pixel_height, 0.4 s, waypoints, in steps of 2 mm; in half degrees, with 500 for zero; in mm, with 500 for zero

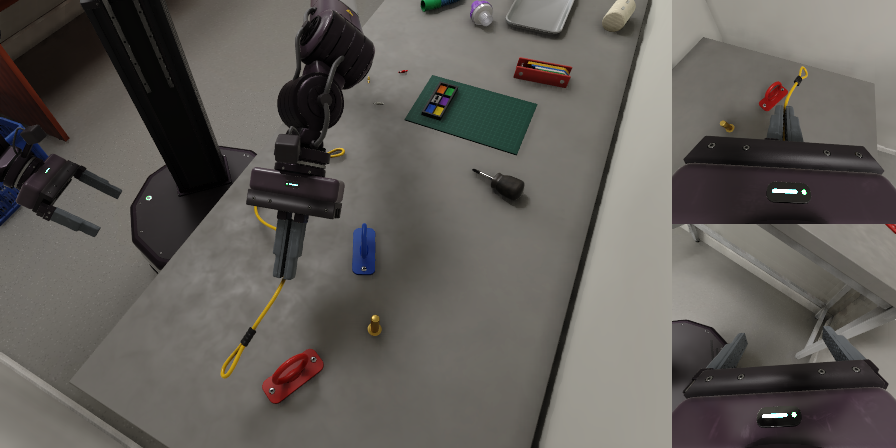R -460 648 493, 76 64 -15, 8 -32 -95, 110. L -88 499 278, -19 61 -77, -97 1 24, 3. Camera 1419, -4 82 57, 100 5 0

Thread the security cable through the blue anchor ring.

R103209385 L278243464496467501497
